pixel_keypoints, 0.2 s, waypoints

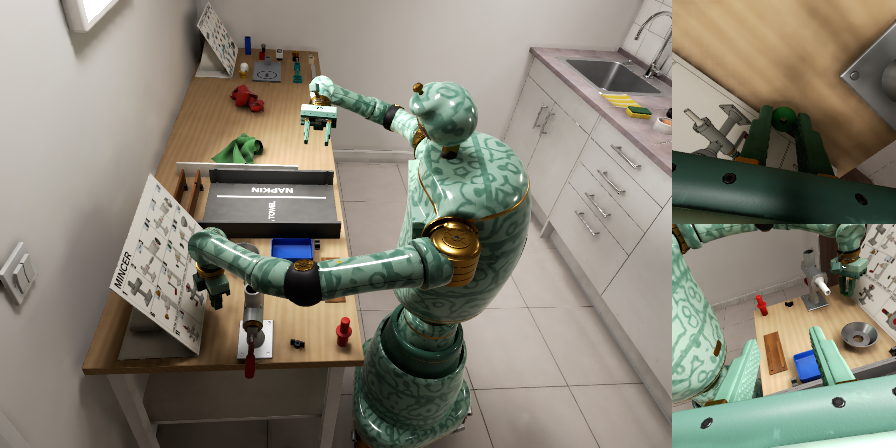R -59 -251 1350, -7 87 -49, -100 -9 -2, 50. L -318 202 1191, -10 73 68, 53 61 -59, 24. Base. Camera 1811, 8 -76 -65

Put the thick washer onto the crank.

R483330500 L373551450381596469377588456 B500500500
